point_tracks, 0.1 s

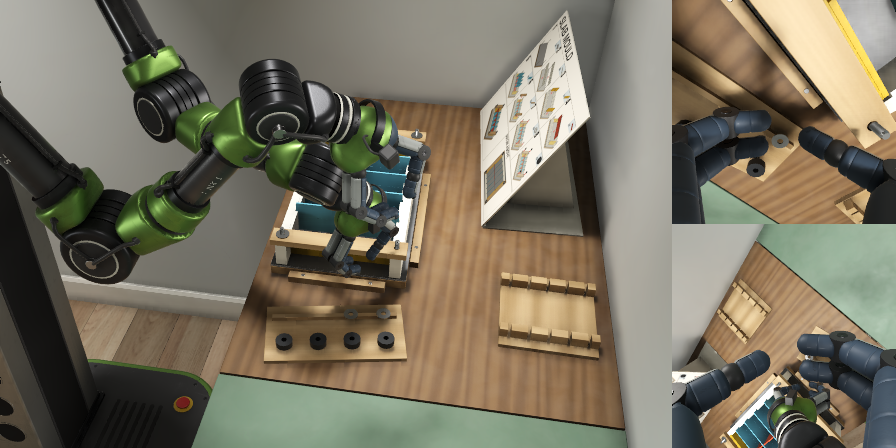R 86 -23 1014, 46 72 52, -76 63 -19, 21, tips 0 -19 130, 12 18 131, -12 19 131. L 43 67 1297, 3 75 67, 83 -39 40, 21, tips 0 20 129, 12 -18 130, -12 -19 131. Base. Camera 1833, 0 -76 -64
0: (359.4, 134.3, 0.951)
1: (411.9, 195.7, 1.018)
2: (388.9, 215.1, 1.010)
3: (0.000, -0.019, 0.130)
4: (0.012, 0.018, 0.131)
5: (-0.012, 0.019, 0.131)
10: (360.1, 208.5, 1.217)
11: (370.6, 257.8, 1.306)
12: (350.6, 267.9, 1.289)
13: (0.000, 0.020, 0.129)
14: (0.012, -0.018, 0.130)
15: (-0.012, -0.019, 0.131)
base: (0.000, 0.000, 0.000)

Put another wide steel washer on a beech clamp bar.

0: (359.5, 134.2, 0.951)
1: (411.9, 195.7, 1.018)
2: (388.9, 215.0, 1.010)
3: (0.000, -0.020, 0.130)
4: (0.012, 0.018, 0.130)
10: (349.7, 247.3, 1.203)
11: (362.8, 296.7, 1.287)
12: (340.0, 304.7, 1.275)
15: (-0.012, -0.019, 0.130)
